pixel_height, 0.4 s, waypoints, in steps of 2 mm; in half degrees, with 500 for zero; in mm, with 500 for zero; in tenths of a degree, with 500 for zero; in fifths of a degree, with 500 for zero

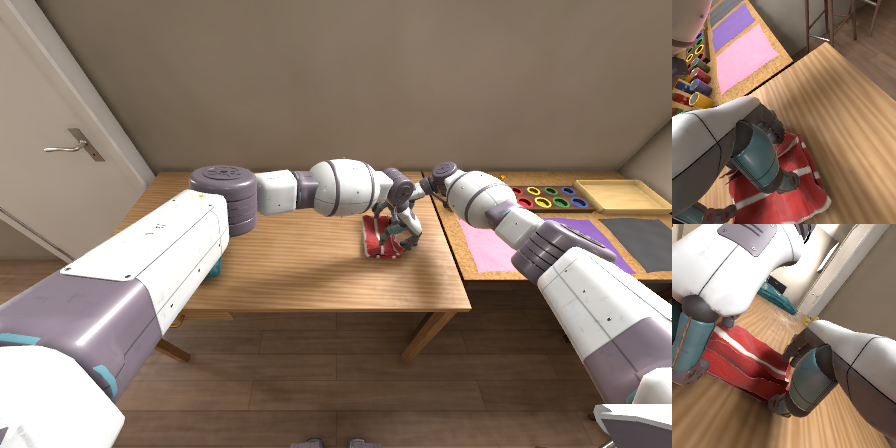R 202 704 662, -32 95 0, -95 -32 3, 68, tips 21 14 153, 29 102 155, 6 102 155. L 206 699 524, -32 95 0, -95 -32 -3, 67, tips 21 -14 153, 30 -102 155, 6 -102 155. Base. Head 0 49. Camera 1546, 0 75 66, 100 0 0

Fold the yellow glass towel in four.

R387216420501500484501t500500500i500500500m500500500 L392243422500500484501t500500500i500500500m500500500 B500500500
